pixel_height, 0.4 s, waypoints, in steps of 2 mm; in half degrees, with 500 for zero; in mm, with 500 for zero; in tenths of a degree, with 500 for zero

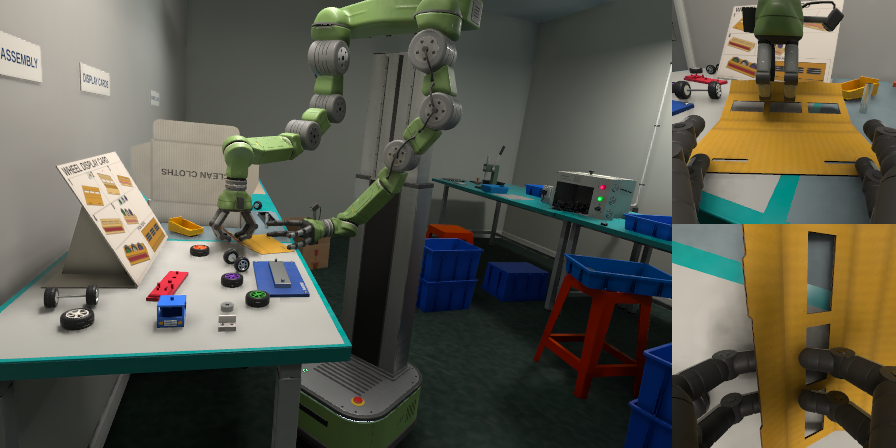R -269 338 1160, -2 100 -1, 84 2 54, 21, tips 18 -18 131, 18 19 131, -18 19 131, -18 -18 131. L -143 333 1253, -84 8 -54, -54 0 84, 126, tips 18 74 147, 18 -74 147, -18 -74 147, -18 73 146. Base. Camera 1159, 2 22 98, 100 -9 0

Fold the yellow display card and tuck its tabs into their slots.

R231242407485500524499t500500500i500499500m500500500r500500500 L280236410500500499500m500503501r500501501 B500500500
